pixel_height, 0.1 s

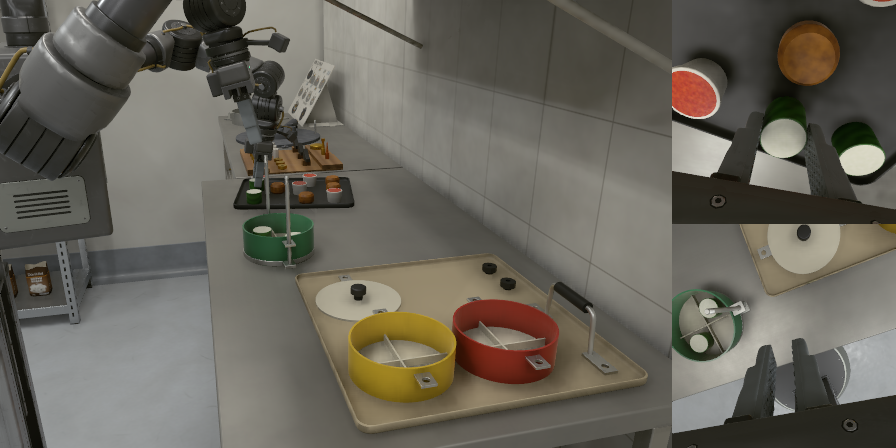R -137 191 955, 24 97 3, 11 0 -99, 16. L -222 442 1555, -17 99 -4, 24 0 -97, 35. Base. Camera 484, 0 35 94, 100 0 0

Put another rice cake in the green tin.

R253134293500500500500 L256171070500483500499 B500500500
